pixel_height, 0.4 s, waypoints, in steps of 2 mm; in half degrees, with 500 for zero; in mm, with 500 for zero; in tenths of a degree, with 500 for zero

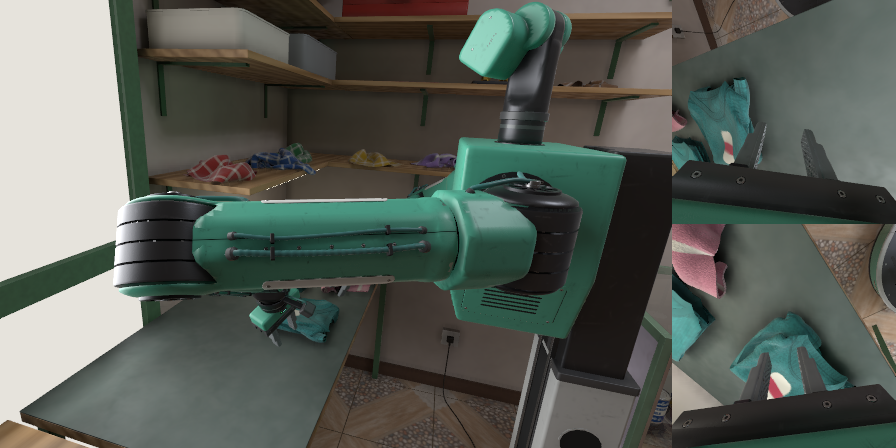R 30 492 1011, -36 92 13, 65 35 -68, 32. L -96 500 775, 15 89 42, -59 42 -69, 44. Base. Camera 1387, 1 28 96, 100 -5 0

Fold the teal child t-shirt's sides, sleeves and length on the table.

R338296442525469519500 L284332443 B500500500
